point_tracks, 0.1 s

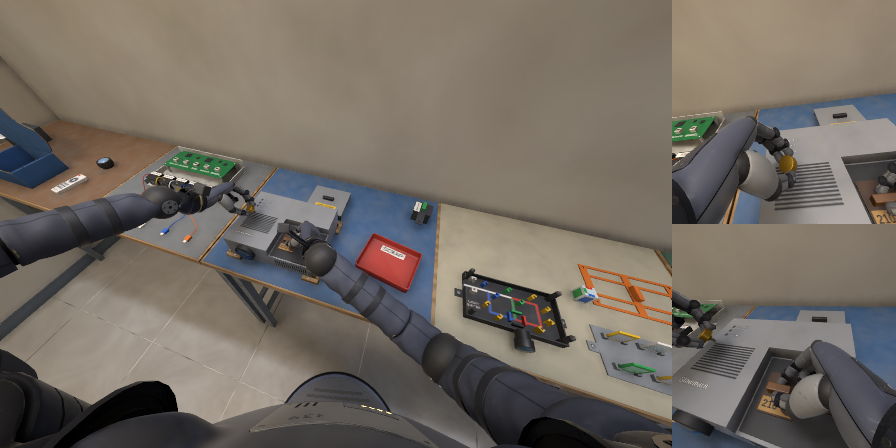R -138 48 680, -66 29 69, 32 -73 61, 0, tips 16 35 124, 17 57 126, 6 44 72, -10 40 65, -21 39 58. L -265 -48 680, 51 47 72, -6 86 -51, 17, tips 13 -31 124, 23 -63 125, 5 -62 125, -10 -43 55, -22 -42 51. Base. Head 4 50. Camera 631, 0 -64 -77
0: (313.2, 228.1, 0.597)
1: (288.1, 241.5, 0.674)
2: (291.1, 236.4, 0.686)
3: (0.016, 0.035, 0.124)
4: (0.017, 0.057, 0.126)
5: (0.006, 0.044, 0.072)
6: (-0.010, 0.040, 0.065)
7: (-0.021, 0.039, 0.058)
10: (211.7, 183.4, 0.594)
11: (246.0, 212.1, 0.671)
12: (249.2, 202.1, 0.690)
13: (0.013, -0.031, 0.124)
14: (0.023, -0.063, 0.125)
15: (0.005, -0.062, 0.125)
16: (-0.010, -0.043, 0.055)
17: (-0.022, -0.042, 0.051)
base: (0.000, 0.000, 0.000)
head: (0.073, 0.877)

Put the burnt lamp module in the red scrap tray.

0: (312.6, 223.8, 0.584)
1: (287.1, 237.9, 0.660)
2: (290.1, 232.8, 0.672)
3: (0.017, 0.053, 0.118)
4: (0.020, 0.038, 0.119)
5: (0.006, 0.044, 0.069)
6: (-0.010, 0.040, 0.062)
7: (-0.020, 0.039, 0.056)
10: (211.7, 183.4, 0.593)
11: (246.7, 210.0, 0.674)
12: (248.6, 204.1, 0.685)
13: (0.014, -0.046, 0.119)
14: (0.023, -0.056, 0.123)
15: (0.006, -0.054, 0.122)
16: (-0.010, -0.043, 0.056)
